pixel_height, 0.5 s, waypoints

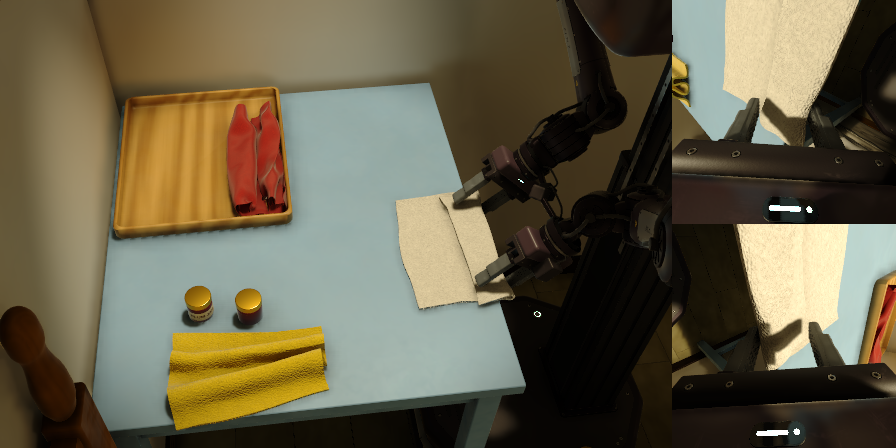R 248 1024 946, -70 71 -9, -70 -71 -8, 54. L 268 1025 766, -66 75 -8, 71 66 26, 54. Base. Camera 1039, 0 75 66, 100 0 0

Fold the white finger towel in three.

R473199025500500500494 L498276025500500500496 B500500500
